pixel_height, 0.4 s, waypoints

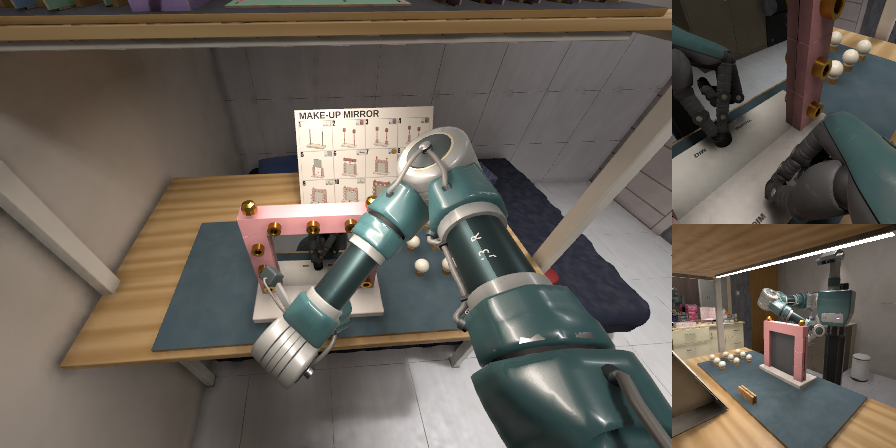R -36 531 302, -28 81 51, 88 0 48, 0, tips 17 37 125, 17 50 125, 7 44 74, -10 40 66, -21 39 59. Base. Head -17 45. Camera 593, 0 70 71, 100 0 0

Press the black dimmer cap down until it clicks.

R319303045499500499500t499518494i502486494m500500497r500500497l501500497 B500500500
